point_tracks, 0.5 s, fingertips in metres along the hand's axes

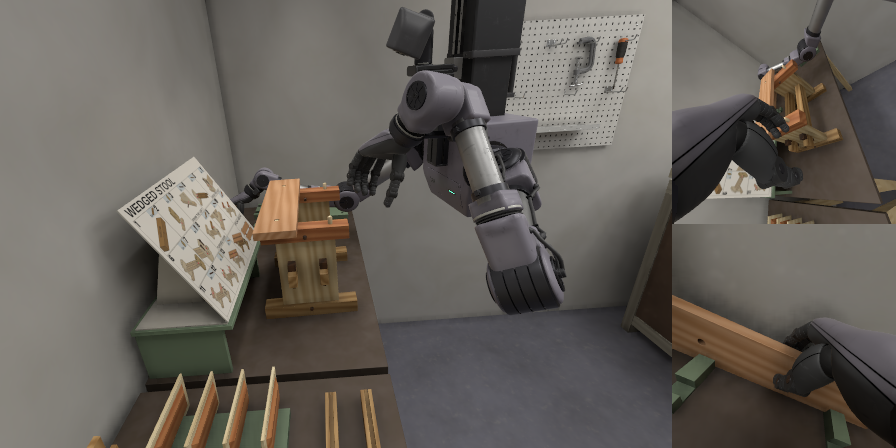R -398 7 1358, -12 98 15, -99 -11 -5, 44, tips 15 37 124, 25 96 126, 5 96 125, -15 96 122, -40 102 103. L 87 -61 725, -19 93 33, 42 37 -83, 57, tips 15 -11 124, 24 -82 126, 5 -82 126, -14 -83 121, -36 -83 109. Base. Camera 1416, -5 -91 -40
0: (233.6, 193.6, 1.340)
1: (239.6, 225.7, 1.359)
2: (222.8, 223.8, 1.356)
3 thumb: (0.015, 0.037, 0.124)
4 index: (0.025, 0.096, 0.126)
5 middle: (0.005, 0.096, 0.125)
6 ring: (-0.015, 0.096, 0.122)
7 little: (-0.040, 0.102, 0.103)
10: (391.3, 134.2, 0.686)
11: (387.5, 199.4, 0.693)
12: (368.0, 187.9, 0.756)
13 thumb: (0.015, -0.011, 0.124)
14 index: (0.024, -0.082, 0.126)
15 middle: (0.005, -0.082, 0.126)
16 ring: (-0.014, -0.083, 0.121)
17 little: (-0.036, -0.083, 0.109)
base: (0.000, 0.000, 0.000)

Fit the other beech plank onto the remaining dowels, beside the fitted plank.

0: (233.6, 194.9, 1.342)
1: (239.6, 226.9, 1.361)
2: (222.9, 225.0, 1.358)
4 index: (0.025, 0.095, 0.125)
7 little: (-0.039, 0.101, 0.104)
10: (391.3, 134.2, 0.686)
11: (387.5, 199.4, 0.693)
12: (368.0, 187.9, 0.757)
14 index: (0.024, -0.083, 0.126)
15 middle: (0.005, -0.083, 0.126)
16 ring: (-0.014, -0.082, 0.121)
17 little: (-0.035, -0.082, 0.109)
